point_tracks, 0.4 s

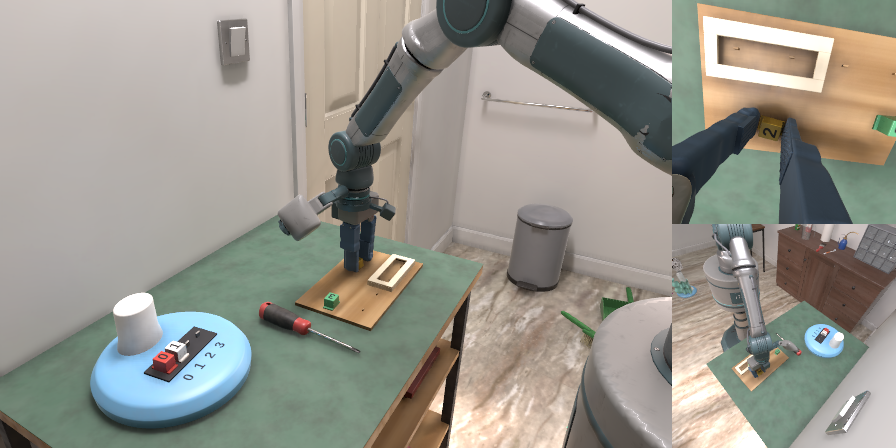R 35 83 1047, 0 90 43, -61 34 -71, 32. Base. Camera 551, 1 -90 -43
0: (352.6, 210.3, 0.996)
1: (359.0, 258.0, 1.065)
2: (344.4, 267.8, 1.028)
base: (0.000, 0.000, 0.000)

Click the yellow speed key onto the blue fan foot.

0: (353.0, 210.0, 0.996)
1: (354.9, 260.7, 1.054)
2: (349.3, 264.4, 1.040)
